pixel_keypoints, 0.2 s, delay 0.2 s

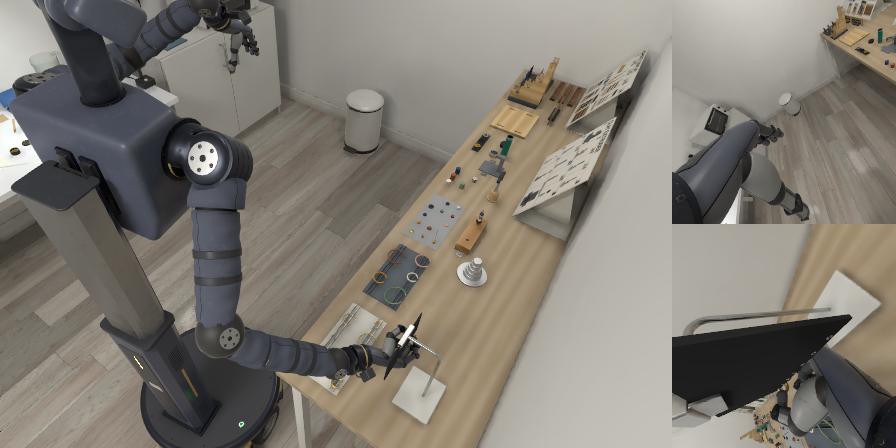R 198 277 1107, 68 -67 30, 60 74 32, 6, tips 17 31 107, 18 61 108, 6 43 69, -10 41 61, -21 40 55. L -265 -472 1252, -3 67 74, -43 66 -61, 96, tips 15 12 123, 21 -106 124, 4 -106 125, -13 -107 122, -28 -104 102. Base. Camera 1945, 3 -67 -74

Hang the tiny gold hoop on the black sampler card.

R542714490570656499577671502t499491502i499509500m500500502r500500501l500500500 L402191500 B500500500
